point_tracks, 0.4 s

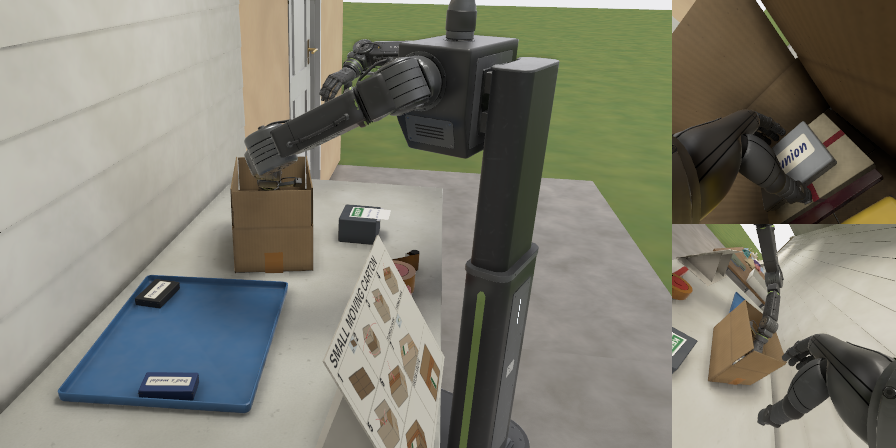R -1 -375 1863, -33 93 18, -46 1 -89, 70, tips 13 -2 104, 17 80 105, 4 81 105, -10 82 102, -23 82 89. L -177 -26 1746, -1 92 39, 10 39 -91, 75, tips 13 4 104, 18 -83 105, 3 -83 105, -11 -84 102, -24 -83 88. Base. Camera 746, 1 -92 -40
0: (347.6, 64.3, 1.841)
1: (341.1, 104.4, 1.903)
2: (327.8, 99.5, 1.823)
3: (0.013, -0.002, 0.104)
4: (0.017, 0.080, 0.105)
5: (0.004, 0.081, 0.105)
6: (-0.010, 0.082, 0.102)
7: (-0.023, 0.082, 0.089)
10: (272.8, 174.9, 1.699)
11: (274.1, 220.5, 1.702)
12: (273.9, 208.2, 1.789)
13: (0.013, 0.004, 0.104)
14: (0.018, -0.083, 0.105)
15: (0.003, -0.083, 0.105)
16: (-0.011, -0.084, 0.102)
17: (-0.024, -0.083, 0.088)
base: (0.000, 0.000, 0.000)

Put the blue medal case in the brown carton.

3: (0.012, -0.002, 0.104)
5: (0.004, 0.080, 0.105)
6: (-0.011, 0.082, 0.102)
10: (272.2, 142.4, 1.660)
11: (273.3, 189.1, 1.664)
12: (273.2, 177.9, 1.751)
15: (0.004, -0.083, 0.105)
17: (-0.023, -0.083, 0.088)
